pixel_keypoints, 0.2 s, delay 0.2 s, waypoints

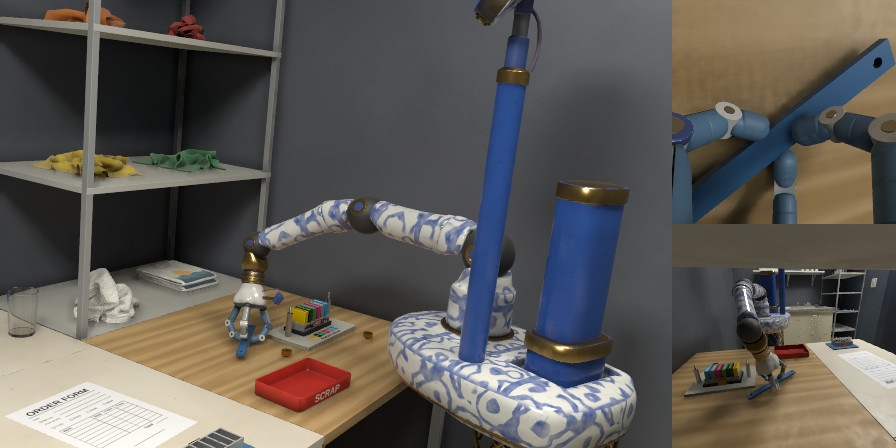R -233 302 1854, -10 98 -18, -87 -17 -45, 21, tips 0 -20 133, 13 8 131, -17 11 132. Base. Camera 687, 10 -98 -19

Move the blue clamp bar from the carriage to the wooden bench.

R415611501414681501403679503t500501499i500500500m502497499 B501500500
